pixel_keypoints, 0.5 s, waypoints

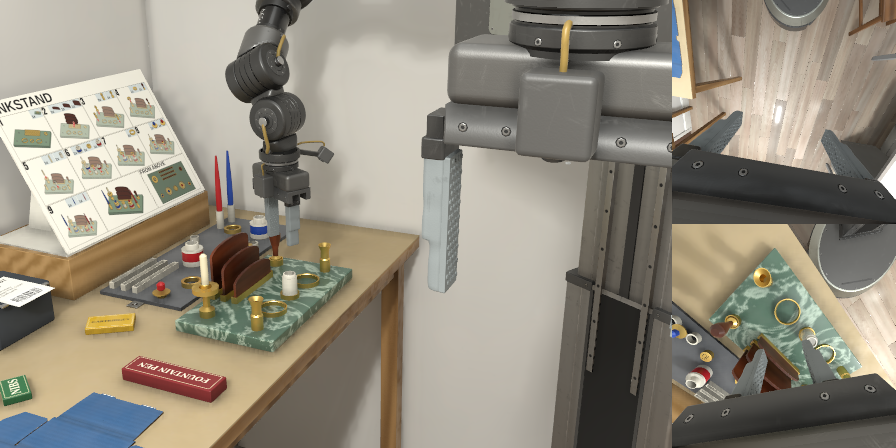R -93 17 1352, 2 94 34, 61 26 -75, 50. L 112 31 392, 1 94 34, 89 15 -43, 110. Base. Camera 1398, -1 -94 -34

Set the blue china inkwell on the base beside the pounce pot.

R427382631424462628433477626 L740231501 B500500500
